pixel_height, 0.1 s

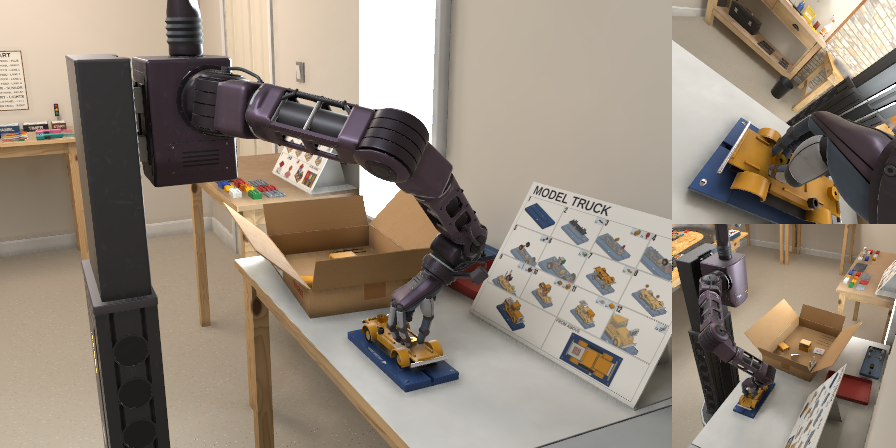R 125 518 1067, 0 100 0, -96 0 -27, 13, tips 13 24 105, 21 47 106, 5 51 106, -8 34 55, -18 32 50. Base. Camera 575, 0 28 96, 100 1 0

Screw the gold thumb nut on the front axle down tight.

R411338057500546500496t500503500i500496500m500497499r500500500l500500500 B500500500
